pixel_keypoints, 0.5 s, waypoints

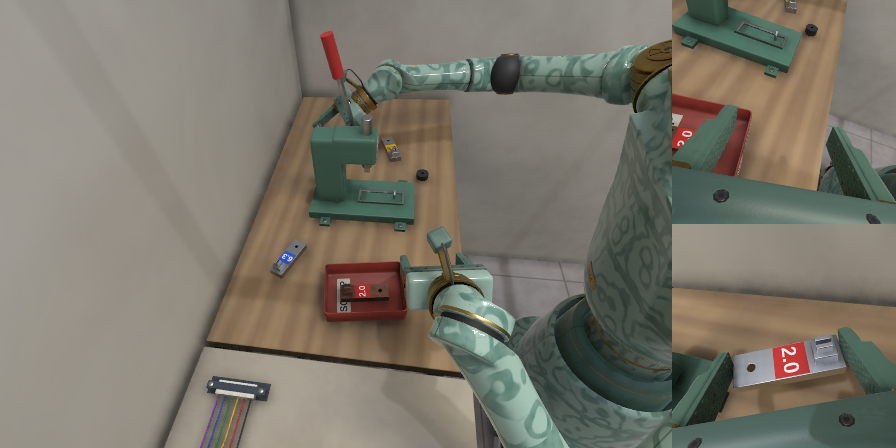R -35 -226 974, -76 57 31, -26 -70 66, 92. L 157 62 621, 4 -26 96, 100 -5 -5, 80. Base. Camera 645, -7 -67 -74

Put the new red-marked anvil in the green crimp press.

R539318492529393469498370446 L613603500 B500500500
